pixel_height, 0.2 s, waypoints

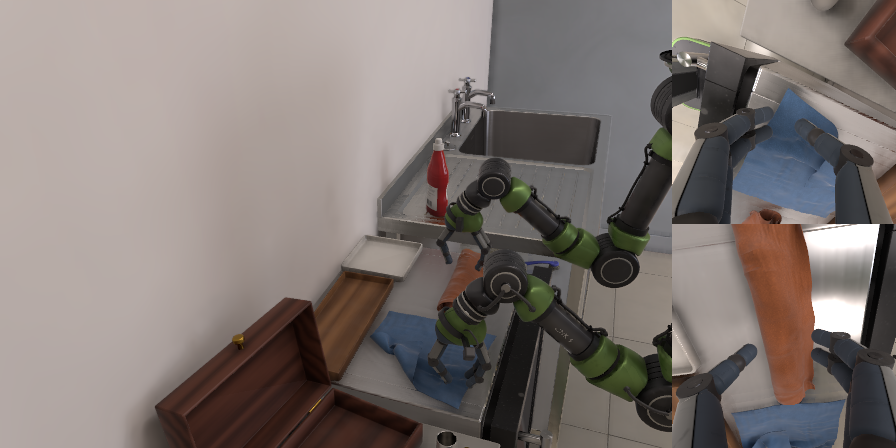R 277 786 1304, 5 100 -2, 90 -5 -43, 58, tips 0 -38 146, 12 37 147, -12 37 147. L 194 798 902, 1 100 1, -100 1 8, 23, tips 0 20 145, 12 -19 146, -12 -19 146. Base. Camera 856, -2 46 89, 100 5 0

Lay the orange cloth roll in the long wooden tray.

R461271035497496493499t500500500i500500500m500500500 L458375059500500500501t500500500i500499500m500500500 B500500500
